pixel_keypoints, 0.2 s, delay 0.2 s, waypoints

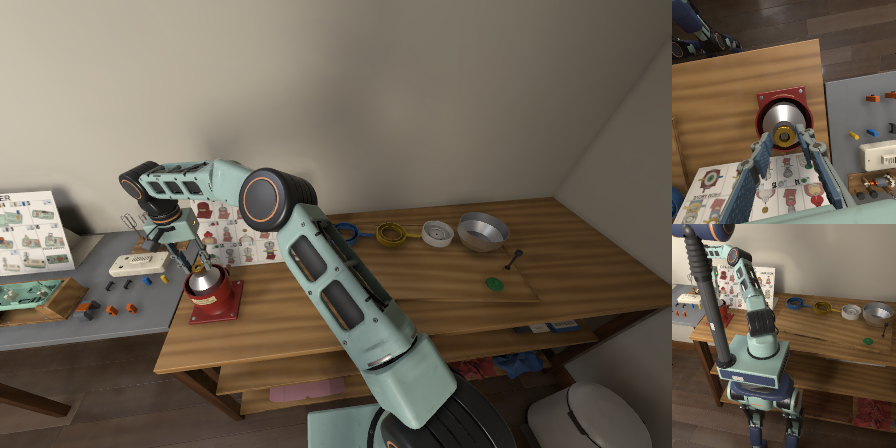R -403 117 703, 0 74 67, -97 15 -17, 42. Base. Camera 761, 0 -74 -67

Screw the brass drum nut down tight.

R342515499369548521352571477 B499500500
